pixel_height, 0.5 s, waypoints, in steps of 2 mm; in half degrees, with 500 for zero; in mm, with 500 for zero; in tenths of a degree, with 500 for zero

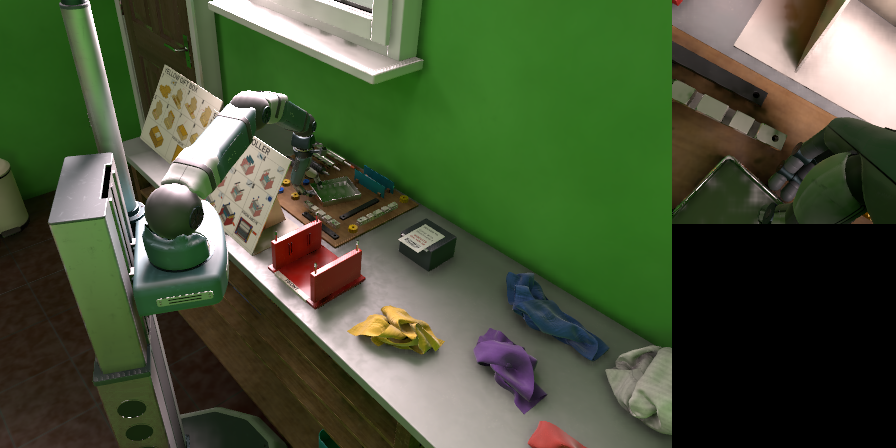R -46 987 1525, 55 80 24, -73 60 -32, 14, tips 15 32 125, 21 61 125, 4 61 125. Base. Camera 1890, 1 59 80, 100 -2 0

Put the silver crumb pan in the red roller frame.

R314193444500500500499t500500500i500500499m500500501 B500500500
